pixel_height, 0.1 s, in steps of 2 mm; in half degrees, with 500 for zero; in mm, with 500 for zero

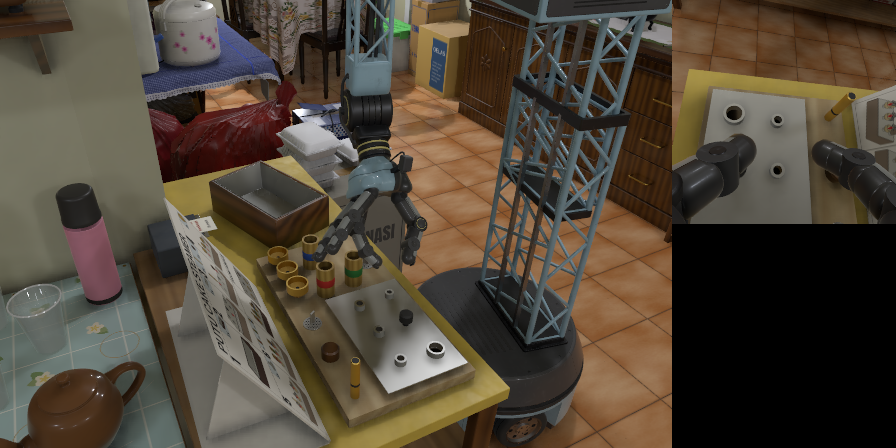R 94 597 808, 14 69 -71, -91 -20 -37, 41, tips 0 -33 176, 30 125 156, 0 31 178, -30 125 156. Camera 1595, 0 55 83, 100 1 0

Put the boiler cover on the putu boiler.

R403257497498496495499t500499500i500500500m500500500r500500500
